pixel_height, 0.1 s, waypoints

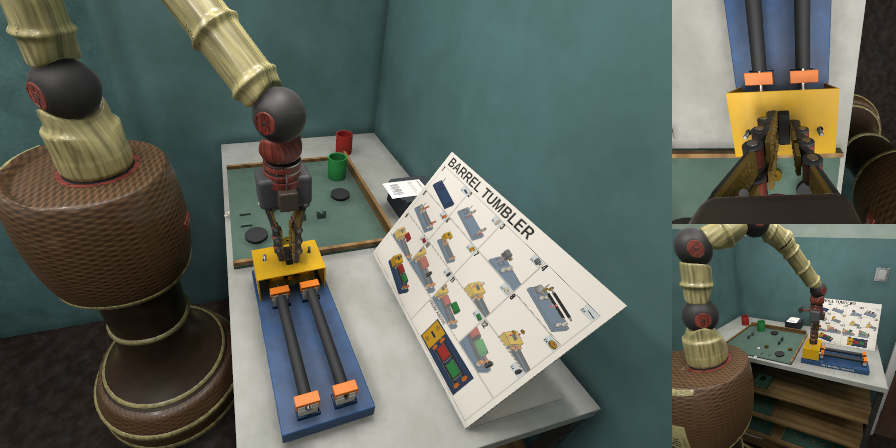R -76 489 528, 0 100 -1, -95 0 -30, 13. Base. Camera 604, 3 62 78, 100 -4 0

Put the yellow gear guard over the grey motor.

R286251110501499500508
